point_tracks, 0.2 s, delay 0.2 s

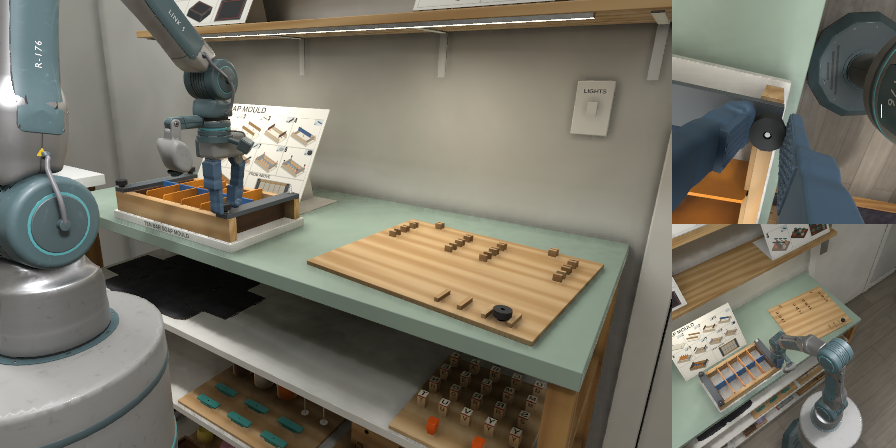R -238 -35 969, -1 95 30, -64 22 -74, 25. Base. Camera 359, 1 -95 -30
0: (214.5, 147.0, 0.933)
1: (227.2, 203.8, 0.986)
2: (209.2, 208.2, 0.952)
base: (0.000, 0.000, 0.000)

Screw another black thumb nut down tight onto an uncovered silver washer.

0: (213.1, 146.3, 0.941)
1: (221.7, 204.8, 0.978)
2: (212.0, 204.6, 0.978)
